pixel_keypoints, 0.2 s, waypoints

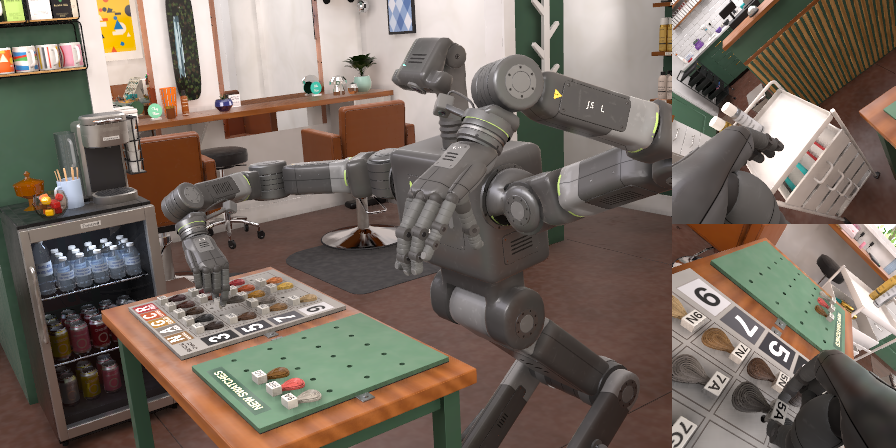R -248 158 1560, 8 96 26, 53 18 -83, 9, tips 15 30 124, 16 64 125, 7 45 63, -11 43 56, -22 42 50. L 133 34 929, 8 96 26, 84 -20 50, 96, tips 15 12 123, 21 -106 124, 4 -106 125, -13 -107 122, -28 -104 102. Base. Camera 1430, -8 -96 -26

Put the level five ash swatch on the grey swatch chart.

R377535503383614501386617505t502516495i502485495m500500500r500500500l501499501 L599399500637525499567555499 B501500500
